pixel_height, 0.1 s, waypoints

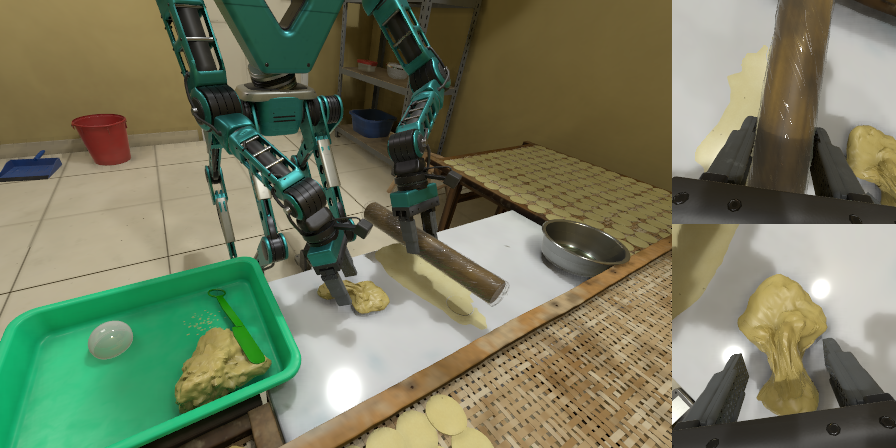R 53 456 461, 43 90 -8, -18 0 -98, 74. L 214 391 532, 28 89 -36, -79 0 -61, 52. Camera 485, 4 55 83, 100 -7 0

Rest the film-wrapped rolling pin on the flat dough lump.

R345275052500500500500 L421242095501500500490
